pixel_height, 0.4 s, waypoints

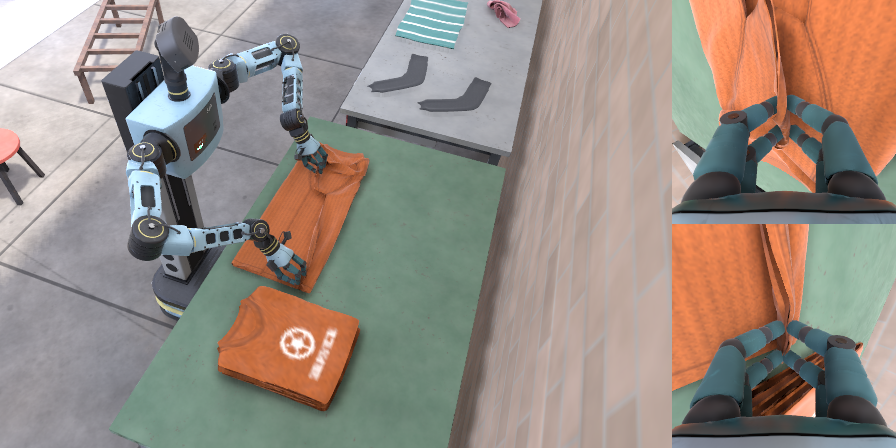R -61 1331 896, 58 79 -21, 74 -62 -27, 0, tips 18 -6 130, 19 10 130, -19 5 128, -19 -8 128. L -2 1321 1386, 47 87 -17, -81 50 30, 0, tips 20 7 131, 19 -6 132, -19 -4 132, -19 11 131. Base. Camera 1366, 3 76 64, 100 -4 0

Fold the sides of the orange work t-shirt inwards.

R297277033500500500499t500527482i500460468m500468474r500533474 L320167044500500499501t498470479i500542463m500543462r500457466 B500500500
